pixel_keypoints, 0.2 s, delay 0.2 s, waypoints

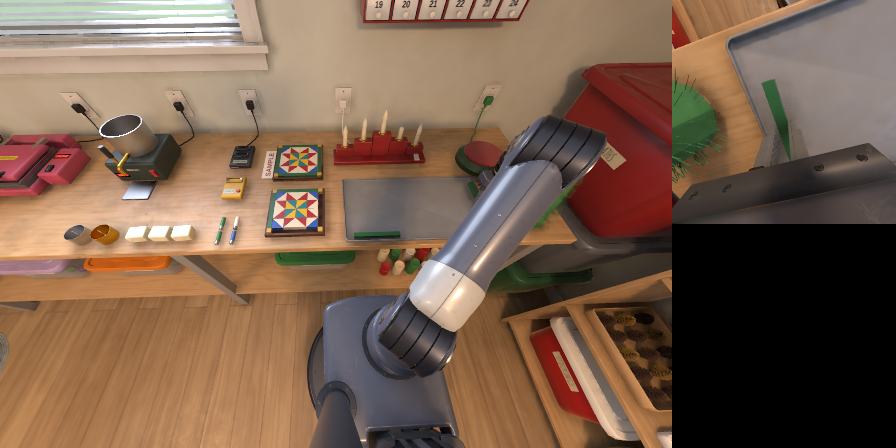R 523 -90 804, 1 53 85, -100 3 -1, 15. Base. Camera 687, 0 -54 -84

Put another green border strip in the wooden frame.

R631421477617459480611459480 B500500500
